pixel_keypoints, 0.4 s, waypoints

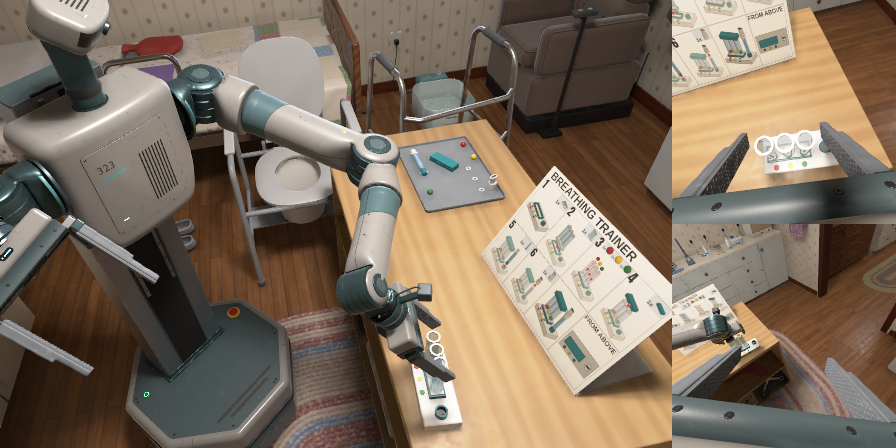R -291 128 655, 79 57 23, -47 80 -37, 128. L 207 248 980, 63 52 57, 7 70 -71, 108. Base. Camera 1780, -7 -71 -70

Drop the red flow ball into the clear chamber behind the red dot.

R199568500316572500245717500 L570572457610645474599588449 B500500500
